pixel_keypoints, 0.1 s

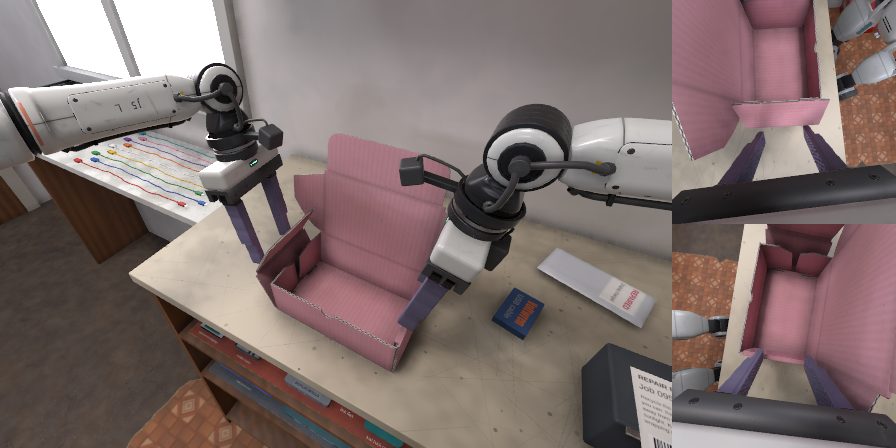R 120 107 468, -18 67 72, 49 -57 66, 75. L -114 32 570, 20 82 53, -44 56 -71, 70. Base. Camera 472, 0 -76 -65

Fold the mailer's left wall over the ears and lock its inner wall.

R614546527569657523590587520 L410435505430548487452505491 B500500500
